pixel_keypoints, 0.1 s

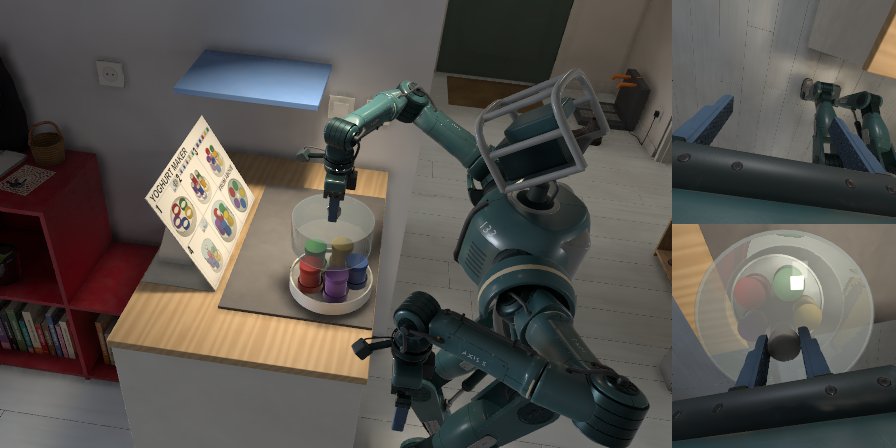R -5 -29 1406, -8 79 61, 12 -60 79, 33. L 115 312 1077, -7 79 60, 12 -59 80, 110. Base. Camera 1065, 7 -79 -60

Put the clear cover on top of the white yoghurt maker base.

R504428496499499499501485492 L572689500 B500500500
